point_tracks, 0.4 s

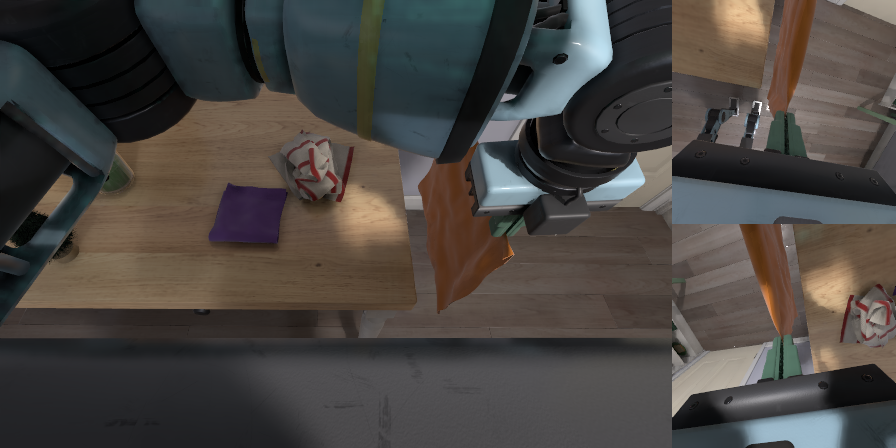R 180 -176 469, 13 54 83, -99 6 11, 2. L 185 0 361, 12 41 91, 99 -5 -11, 2. Base. Head 0 58. Camera 1337, 0 -53 -85
0: (481.9, 8.6, 0.369)
1: (469.2, 98.7, 0.468)
2: (453.1, 100.4, 0.470)
10: (557.0, 159.8, 0.252)
11: (513.9, 222.8, 0.360)
12: (492.6, 223.8, 0.362)
base: (0.000, 0.000, 0.000)
head: (-0.001, 1.018)

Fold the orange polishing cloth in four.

0: (475.8, 24.9, 0.384)
1: (462.9, 109.3, 0.483)
2: (448.9, 110.5, 0.485)
10: (541.5, 175.0, 0.268)
11: (502.6, 231.1, 0.376)
12: (484.4, 231.8, 0.378)
